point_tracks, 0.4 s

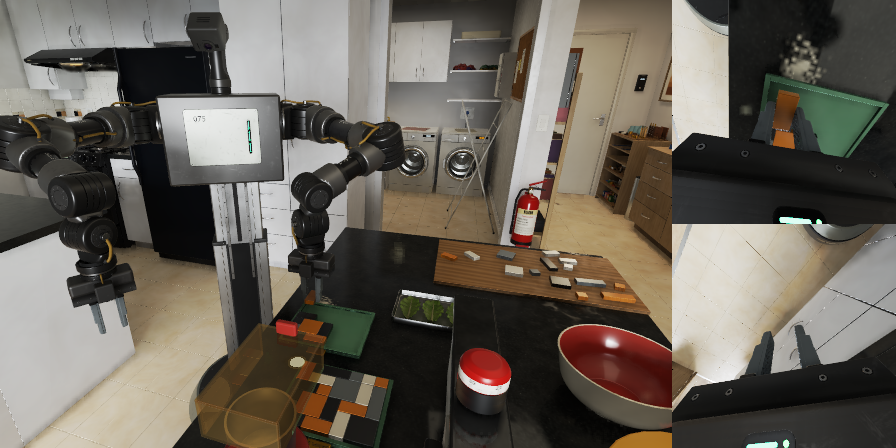R -476 212 792, 0 93 36, 79 -22 57, 30. L -63 188 979, 0 93 36, 96 11 -28, 25. Base. Camera 1496, 0 -93 -36
0: (98.7, 272.7, 0.749)
1: (98.4, 326.9, 0.778)
2: (124.9, 318.1, 0.807)
10: (310.2, 253.4, 0.935)
11: (319.2, 295.9, 0.973)
12: (303.3, 293.1, 0.985)
base: (0.000, 0.000, 0.000)

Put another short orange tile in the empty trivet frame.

0: (98.6, 272.8, 0.749)
1: (98.3, 327.0, 0.778)
2: (124.8, 318.2, 0.807)
10: (309.8, 260.4, 0.941)
11: (318.4, 302.2, 0.979)
12: (304.1, 299.7, 0.991)
